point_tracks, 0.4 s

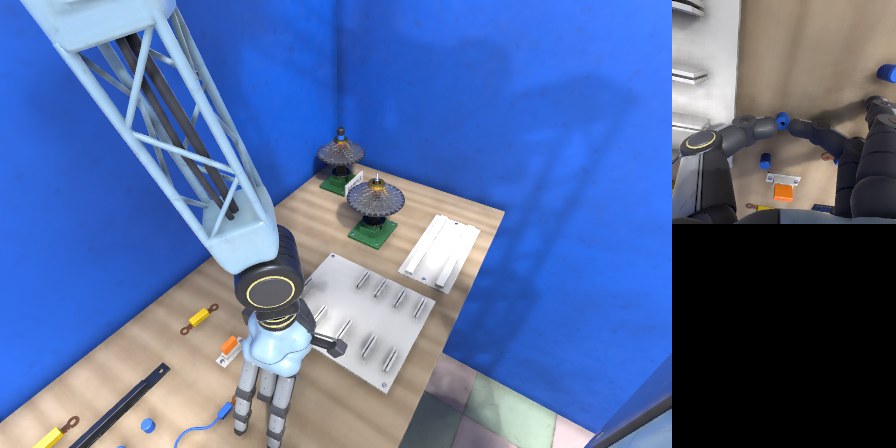R -80 262 599, 1 76 65, -40 61 -69, 11, tips 0 -20 158, 30 106 171, 0 15 160, -30 106 171. Camera 597, -1 -75 -66
0: (281.6, 334.3, 0.520)
1: (293.9, 363.2, 0.609)
2: (285.2, 379.3, 0.588)
3: (0.000, -0.020, 0.158)
4: (0.030, 0.106, 0.171)
5: (0.000, 0.015, 0.160)
6: (-0.030, 0.106, 0.171)

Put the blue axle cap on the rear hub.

0: (281.5, 331.1, 0.515)
1: (292.5, 363.2, 0.601)
2: (287.0, 373.5, 0.587)
3: (0.000, -0.016, 0.156)
4: (0.030, 0.099, 0.175)
5: (0.000, 0.010, 0.157)
6: (-0.030, 0.100, 0.174)
